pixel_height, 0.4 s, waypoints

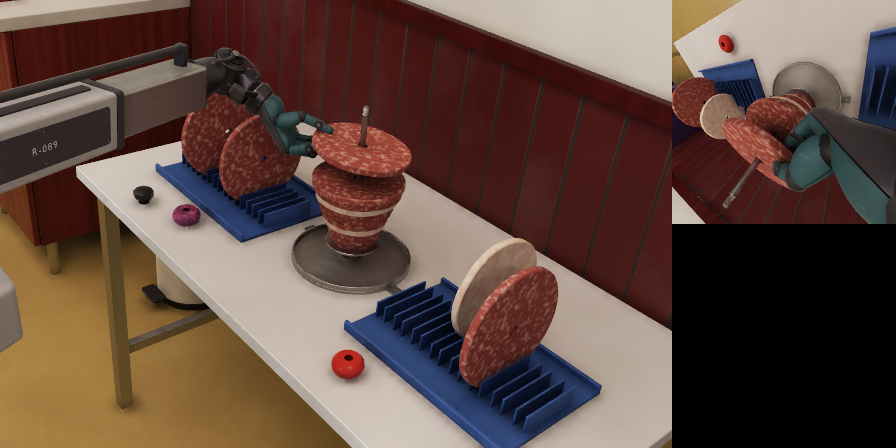R 29 631 1360, 97 -10 -21, 7 99 -14, 8, tips 13 35 122, 17 59 122, 5 58 122, -12 57 119, -27 73 108. Base. Camera 886, 4 52 86, 100 -7 0

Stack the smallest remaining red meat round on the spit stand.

R325141244501500502492t501532482i502481493m500491496r500498499l500500500 B500500500
